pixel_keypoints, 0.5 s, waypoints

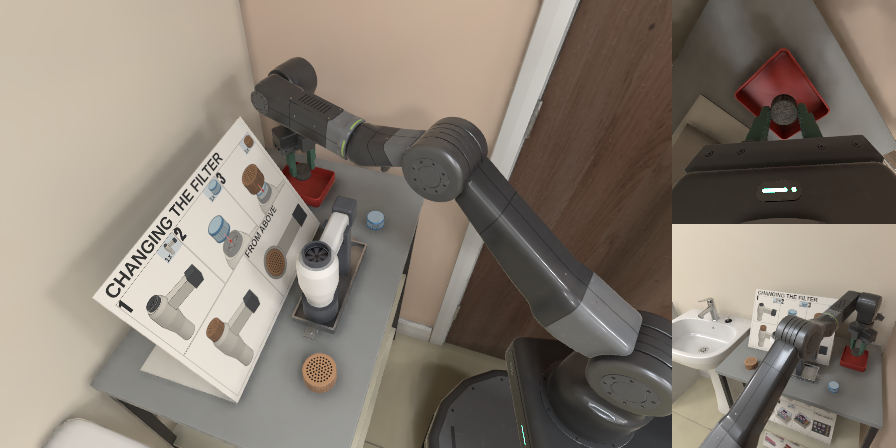R -81 -136 993, 1 67 74, 84 -41 35, 39. Base. Camera 1558, -2 -66 -75

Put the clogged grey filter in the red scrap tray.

R463371529459436529475425524
